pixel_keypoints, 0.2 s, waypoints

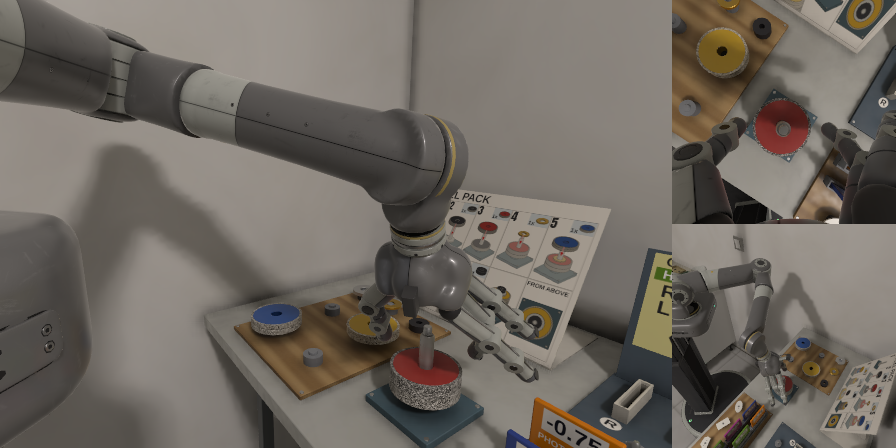R 127 157 531, 20 79 58, 91 7 -40, 103, tips 0 -64 176, 30 124 158, 0 63 178, -30 123 158. Base. Camera 374, 1 -98 -21

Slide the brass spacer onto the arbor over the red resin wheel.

R584569504550651501634674506t500505500i500500500m500493500r500501499 B500500500
